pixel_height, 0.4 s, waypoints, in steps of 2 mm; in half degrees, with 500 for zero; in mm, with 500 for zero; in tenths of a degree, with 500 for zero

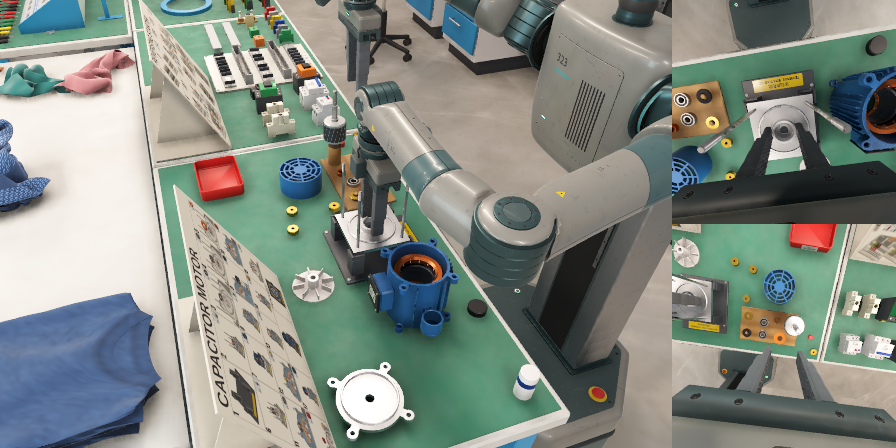R 49 568 1133, 0 100 0, -32 0 95, 46. L 75 720 834, 0 100 0, 31 0 -95, 44. Base. Camera 1621, 0 66 75, 100 0 0

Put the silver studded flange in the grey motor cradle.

R356080526500500500500 L371224445500500500490 B500499500
